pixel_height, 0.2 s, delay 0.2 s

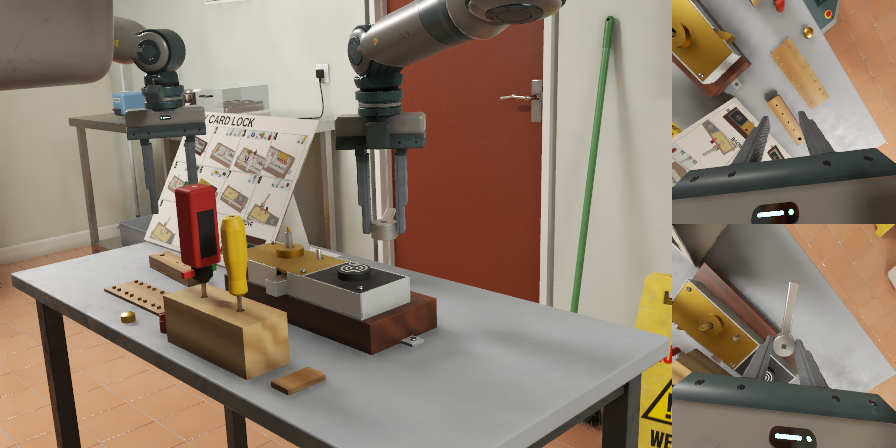R 59 285 1137, 0 100 0, 98 0 -17, 39. L -292 274 1306, 0 100 0, -98 0 -21, 54. Base. Camera 417, -1 24 97, 100 5 0

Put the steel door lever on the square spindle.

R312203164500562500492 L173203143500500500500 B500500500
